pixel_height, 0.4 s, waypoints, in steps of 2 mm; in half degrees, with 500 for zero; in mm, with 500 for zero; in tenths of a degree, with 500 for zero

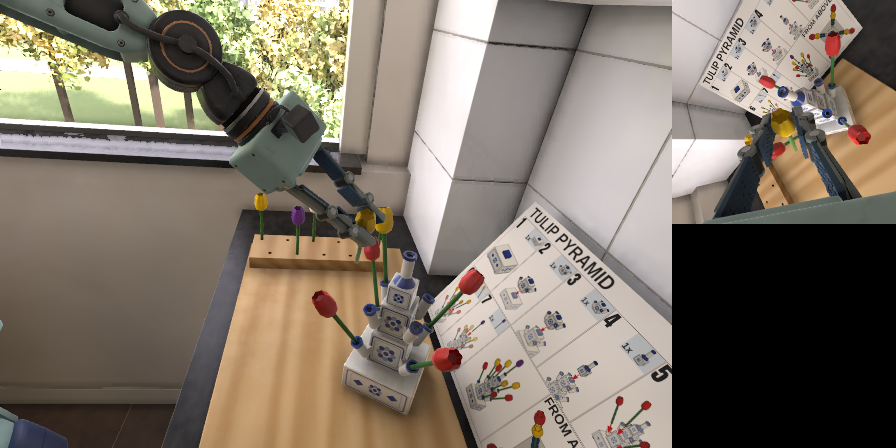R 57 248 428, 73 68 7, -35 46 -81, 26. Base. Camera 1468, 4 51 86, 100 -8 0

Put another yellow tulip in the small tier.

R404286612506509504492
